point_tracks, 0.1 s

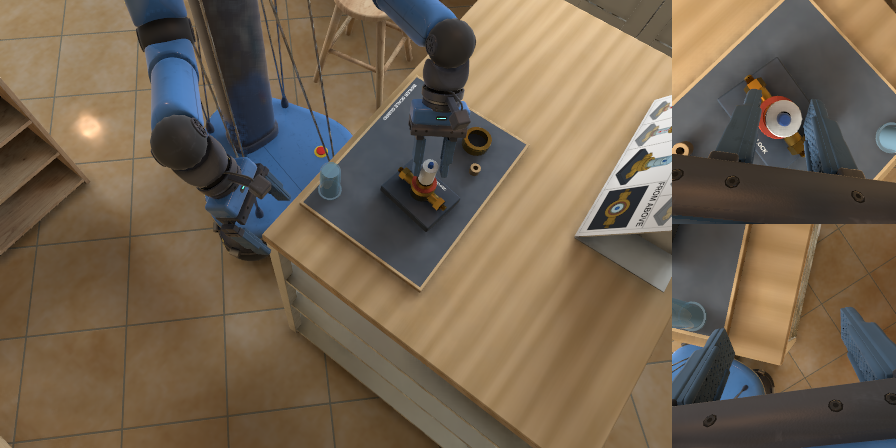R -111 -5 879, 48 48 73, -29 87 -39, 94. L 173 -103 947, -4 82 57, -100 -5 -1, 39. Base. Camera 956, 2 -40 -92
0: (225.3, 182.0, 0.791)
1: (280.9, 191.7, 0.901)
2: (258.5, 250.3, 0.857)
10: (439.6, 104.6, 0.880)
11: (413.1, 166.3, 0.947)
12: (445.4, 167.8, 0.948)
base: (0.000, 0.000, 0.000)

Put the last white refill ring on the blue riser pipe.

0: (225.2, 182.1, 0.791)
1: (280.9, 191.8, 0.901)
2: (258.4, 250.4, 0.857)
10: (439.5, 104.8, 0.880)
11: (411.3, 166.3, 0.947)
12: (447.3, 168.0, 0.948)
